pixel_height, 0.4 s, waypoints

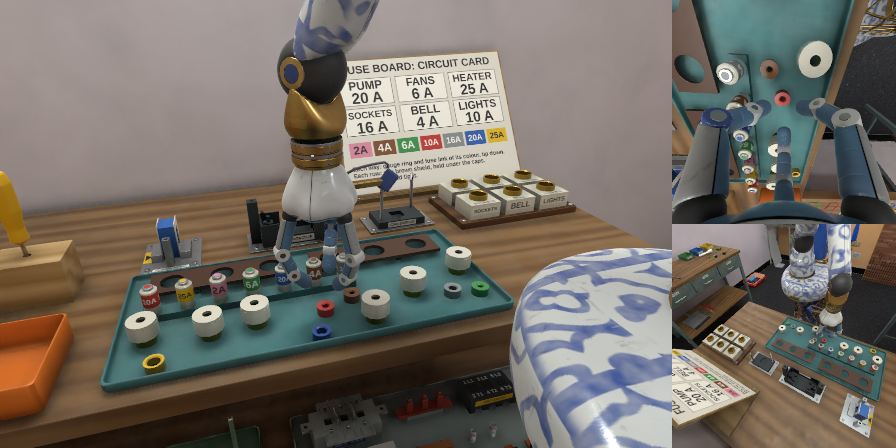R -27 303 495, 0 100 -1, -21 -1 -98, 34, tips 0 -25 146, 21 12 147, -21 12 147. Base. Camera 371, -2 43 90, 100 4 0

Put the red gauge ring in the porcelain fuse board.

R325293034500500500501t500501500i499500500m501499500 B500499500
